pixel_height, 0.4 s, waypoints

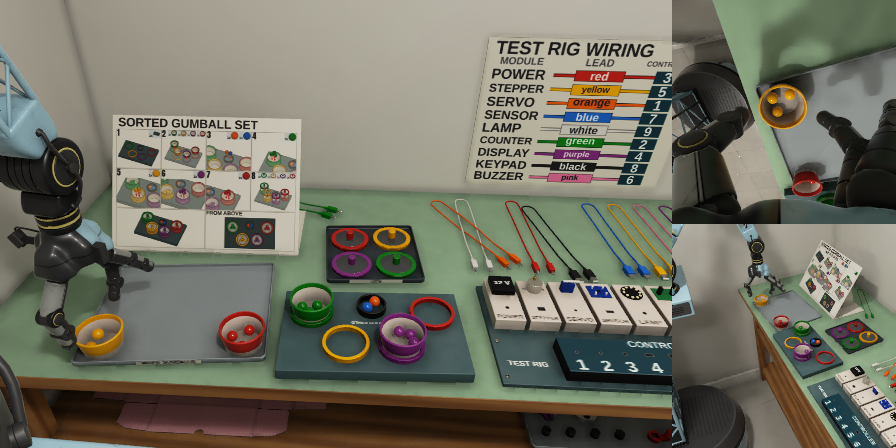R -407 595 637, 0 100 0, 27 0 96, 92, tips 0 -59 176, 30 125 157, 0 56 178, -30 125 157. Camera 679, 1 54 84, 100 -1 0

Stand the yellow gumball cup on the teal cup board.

R098328046500500500490t500505500i500501500m500494500r500500500
